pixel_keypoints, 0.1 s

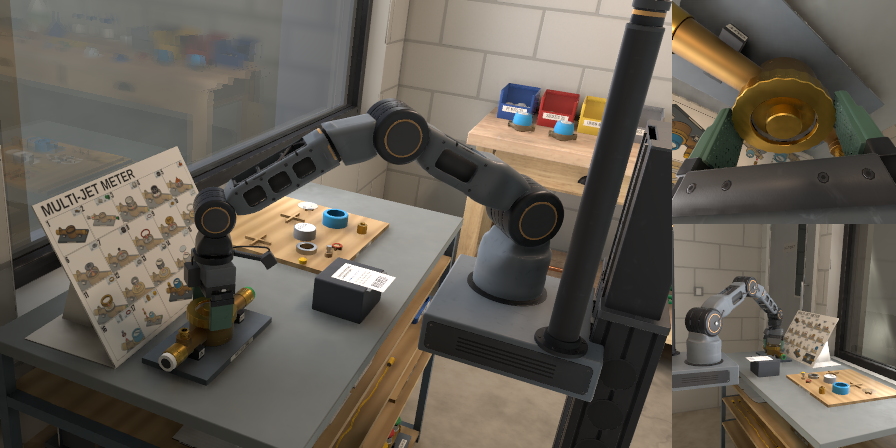R -224 153 1196, -10 92 39, 45 38 -80, 90. Base. Camera 694, 10 -92 -38

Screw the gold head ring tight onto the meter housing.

R377534500367601501385648498
